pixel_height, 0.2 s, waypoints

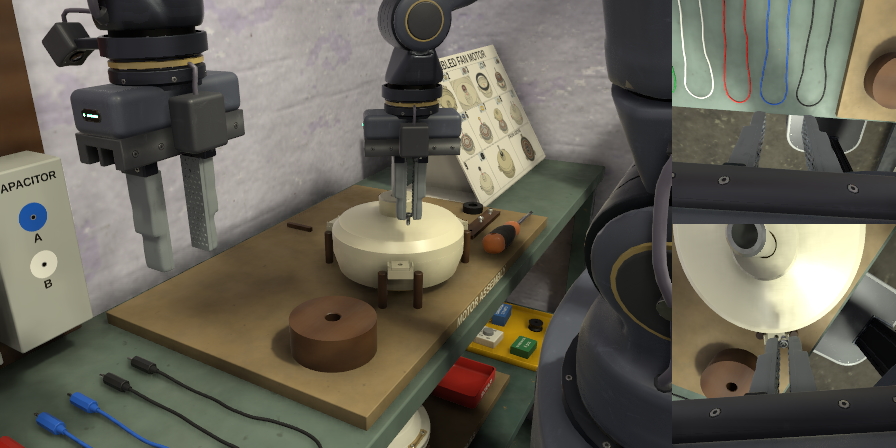R 83 258 703, -1 100 0, 100 1 -2, 8. L -122 175 417, 0 100 0, 56 0 83, 34. Base. Camera 405, -1 37 93, 100 3 0

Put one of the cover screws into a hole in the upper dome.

R400225130500505500492 L181242230500500500500 B500500500
